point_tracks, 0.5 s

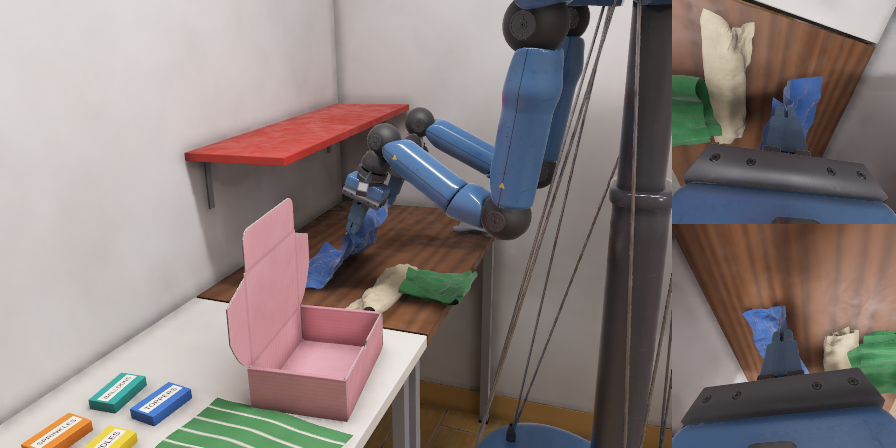R 146 -70 1717, -30 85 44, 86 44 -27, 3. L 41 5 1500, -30 85 44, -85 -44 28, 3. Base. Camera 642, -5 -95 -31
0: (404.5, 157.4, 1.664)
1: (385.5, 195.2, 1.720)
2: (392.8, 198.8, 1.714)
10: (368.4, 180.5, 1.448)
11: (348.1, 223.0, 1.503)
12: (356.3, 227.2, 1.497)
base: (0.000, 0.000, 0.000)

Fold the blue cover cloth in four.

0: (404.5, 139.8, 1.650)
1: (385.1, 178.3, 1.706)
2: (392.7, 182.0, 1.699)
10: (367.5, 160.6, 1.434)
11: (347.1, 204.2, 1.489)
12: (355.2, 208.3, 1.483)
